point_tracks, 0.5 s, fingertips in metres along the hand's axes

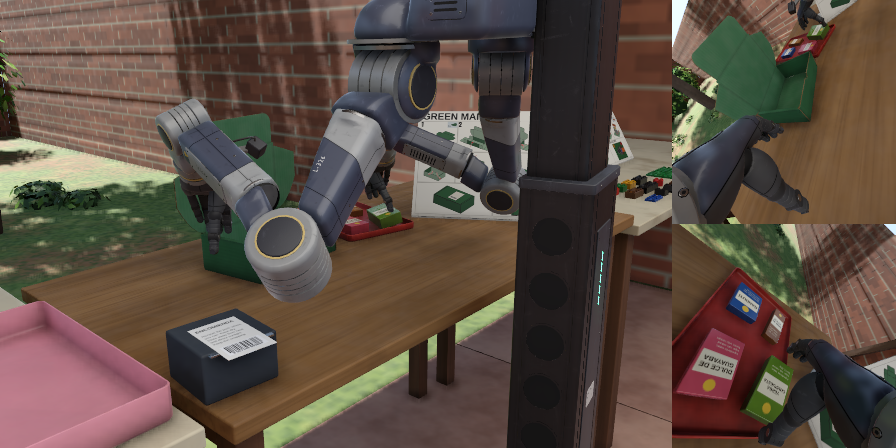R 115 -55 1652, 26 90 35, -30 -27 92, 96, tips 15 -18 119, 21 114 119, 4 114 121, -12 113 118, -28 110 98. L -203 22 1131, 3 96 28, 1 28 -96, 96, tips 16 12 123, 21 -105 124, 4 -106 125, -12 -106 122, -28 -104 102. Base. Camera 1255, -3 -96 -28
0: (368.8, 157.1, 1.610)
1: (388.4, 207.0, 1.599)
2: (372.1, 195.9, 1.705)
3 thumb: (0.015, -0.018, 0.119)
4 index: (0.021, 0.114, 0.119)
5 middle: (0.004, 0.114, 0.121)
6 ring: (-0.012, 0.113, 0.118)
7 little: (-0.028, 0.110, 0.098)
10: (212.5, 168.1, 1.097)
11: (212.7, 246.2, 1.075)
12: (223.8, 226.3, 1.187)
13 thumb: (0.016, 0.012, 0.123)
14 index: (0.021, -0.105, 0.124)
15 middle: (0.004, -0.106, 0.125)
16 ring: (-0.012, -0.106, 0.122)
17 little: (-0.028, -0.104, 0.102)
base: (0.000, 0.000, 0.000)

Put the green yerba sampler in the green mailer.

0: (369.5, 169.7, 1.621)
1: (388.8, 219.4, 1.609)
2: (372.2, 208.0, 1.715)
3 thumb: (0.015, -0.019, 0.120)
4 index: (0.021, 0.112, 0.120)
5 middle: (0.004, 0.113, 0.121)
7 little: (-0.028, 0.111, 0.098)
10: (212.6, 168.0, 1.097)
11: (212.7, 246.1, 1.075)
12: (223.8, 226.2, 1.186)
13 thumb: (0.015, 0.012, 0.123)
14 index: (0.021, -0.106, 0.125)
base: (0.000, 0.000, -0.001)
